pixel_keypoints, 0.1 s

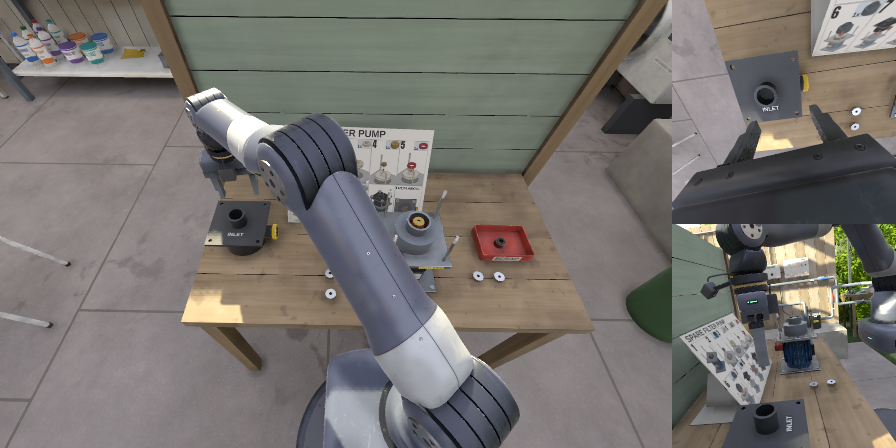R -243 -83 764, 0 60 80, 99 -11 8, 72. Base. Camera 799, 0 -59 -81

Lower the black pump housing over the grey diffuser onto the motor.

R380412554377465547413459548 B500500500
